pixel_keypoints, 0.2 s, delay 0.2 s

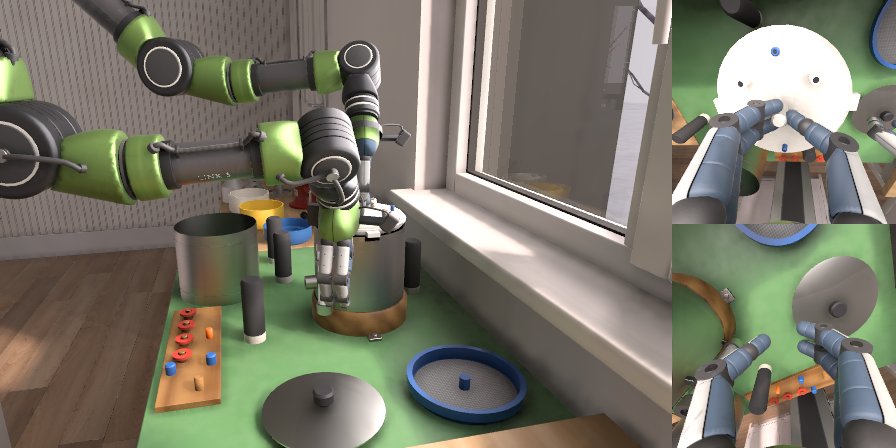R 6 100 735, 1 95 30, -22 29 -93, 29, tips 0 -24 145, 12 22 147, -12 22 146. L 44 -43 896, -1 93 36, 5 36 -93, 3, tips 0 9 144, 12 -10 145, -12 -11 146. Base. Camera 452, -1 -96 -29

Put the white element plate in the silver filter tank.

R503483500507587503500610497t500500500i500500500m500499500 L525374504524473506523470501t500499500i500501500m500500501
